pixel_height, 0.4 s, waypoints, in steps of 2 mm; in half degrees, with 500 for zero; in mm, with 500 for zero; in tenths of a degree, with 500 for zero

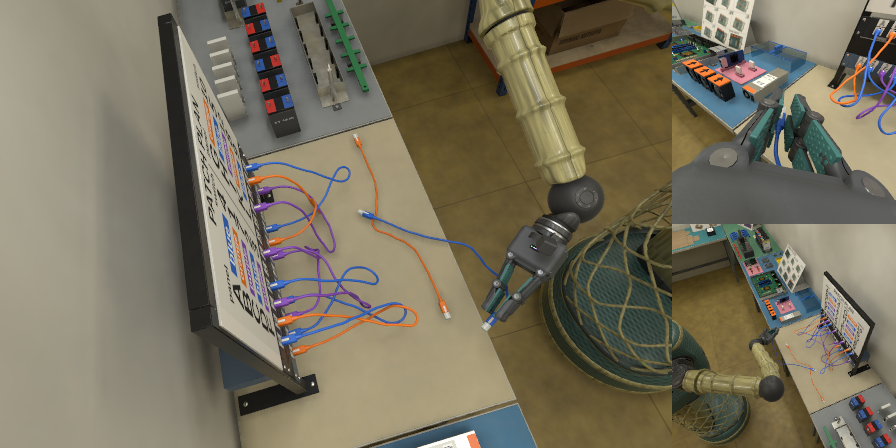R 194 783 226, -61 34 -71, -69 20 69, 13. Base. Camera 1757, -10 88 46, 99 12 0

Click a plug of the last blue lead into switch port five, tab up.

R421262510508540507487 B500500500
